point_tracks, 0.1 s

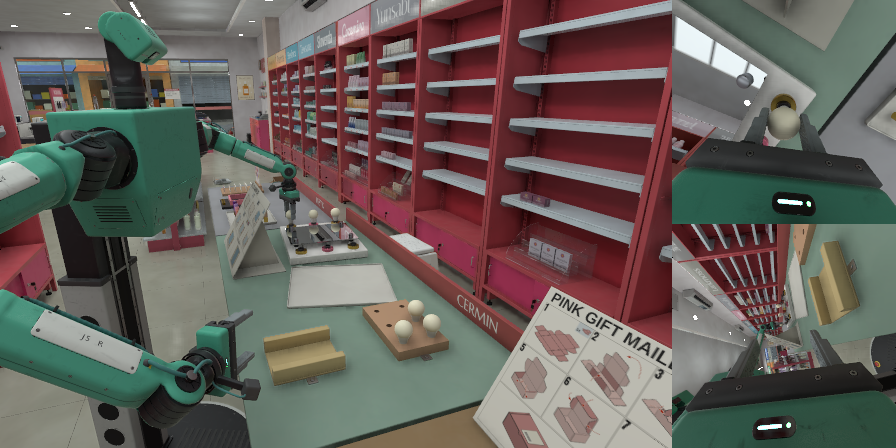R -171 213 773, 30 -14 94, 1 99 14, 74. L -209 -38 1853, 2 96 29, -58 -23 78, 44. Base. Camera 618, -2 -95 -30
0: (208.0, 363.9, 0.660)
1: (244.3, 310.8, 0.766)
2: (246.4, 357.6, 0.780)
10: (288.0, 189.0, 1.817)
11: (286.0, 213.2, 1.878)
12: (292.8, 216.3, 1.828)
base: (0.000, 0.000, 0.000)

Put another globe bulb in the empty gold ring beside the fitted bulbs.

10: (288.3, 188.8, 1.820)
11: (286.7, 213.1, 1.878)
12: (293.0, 215.8, 1.832)
